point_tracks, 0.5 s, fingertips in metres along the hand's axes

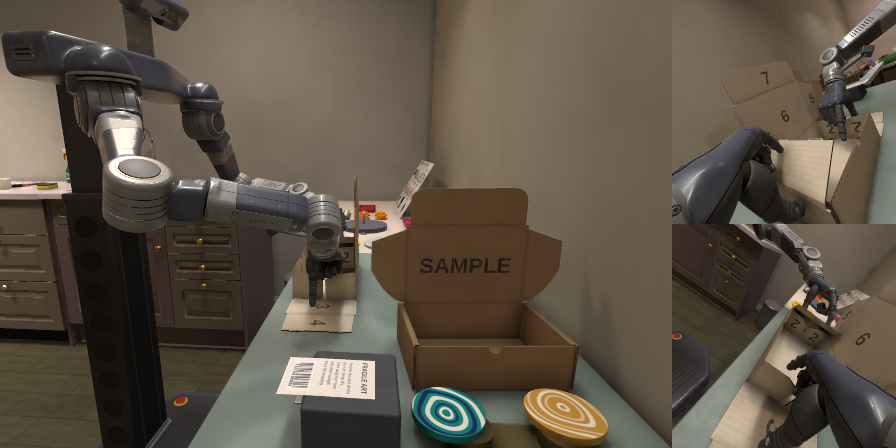R -45 147 857, -7 94 32, 9 -32 94, 72, tips 15 -12 123, 16 106 124, 7 44 74, -10 40 66, -22 39 60. L -14 47 1066, 21 91 -36, -61 41 68, 49, tips 15 -3 124, 15 -92 125, 7 -43 74, -10 -41 66, -22 -39 60. Base. Camera 357, -1 -98 -21
0: (318.3, 238.5, 0.818)
1: (312.6, 297.0, 0.814)
2: (317.9, 277.9, 0.900)
3 thumb: (0.015, -0.012, 0.123)
4 index: (0.016, 0.106, 0.124)
5 middle: (0.007, 0.044, 0.074)
6 ring: (-0.010, 0.040, 0.066)
7 little: (-0.022, 0.039, 0.060)
10: (322.0, 202.2, 1.109)
11: (323.1, 243.9, 1.089)
12: (337.7, 234.7, 1.043)
13 thumb: (0.015, -0.003, 0.124)
14 index: (0.015, -0.092, 0.125)
15 middle: (0.007, -0.043, 0.074)
16 ring: (-0.010, -0.041, 0.066)
17 little: (-0.022, -0.039, 0.060)
base: (0.000, 0.000, 0.000)

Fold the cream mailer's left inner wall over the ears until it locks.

0: (319.2, 241.4, 0.819)
1: (312.3, 299.9, 0.814)
2: (317.9, 280.8, 0.900)
5 middle: (0.006, 0.044, 0.075)
6 ring: (-0.010, 0.040, 0.068)
7 little: (-0.021, 0.039, 0.060)
10: (322.3, 203.0, 1.107)
11: (323.3, 244.9, 1.089)
12: (338.0, 236.0, 1.042)
13 thumb: (0.016, -0.003, 0.125)
14 index: (0.016, -0.090, 0.126)
16 ring: (-0.010, -0.040, 0.065)
17 little: (-0.021, -0.039, 0.059)
